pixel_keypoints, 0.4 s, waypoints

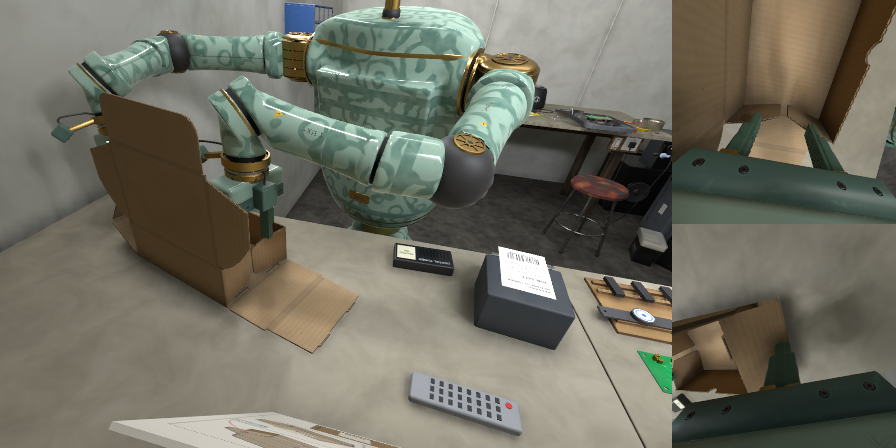R -389 -60 666, 12 92 37, -85 -10 52, 0. L -141 27 560, -8 84 53, 53 -42 74, 61. Base. Camera 414, 6 -85 -53

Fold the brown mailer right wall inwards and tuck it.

R293363480322458458303455494 L413435508435514510398549505 B500500500
